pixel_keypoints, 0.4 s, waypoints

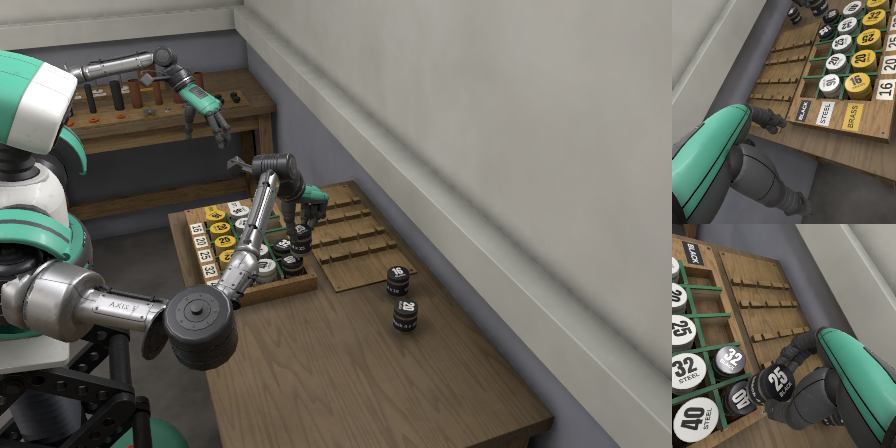R -73 12 1194, 0 84 54, 46 -48 75, 40, tips 15 19 124, 24 74 125, 6 73 125, -10 42 56, -22 42 51. L -336 -218 1473, -1 85 53, -91 -22 35, 93, tips 15 7 124, 24 -101 126, 7 -101 125, -10 -40 66, -21 -39 60. Base. Camera 1642, -1 -84 -54

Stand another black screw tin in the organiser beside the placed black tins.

R435403577433482579443468568t500521496i499489498m500490497r500500501l500500500 L364306500352367500388378500t500500500i500500500m500499499r500500500l500500500 B500500500
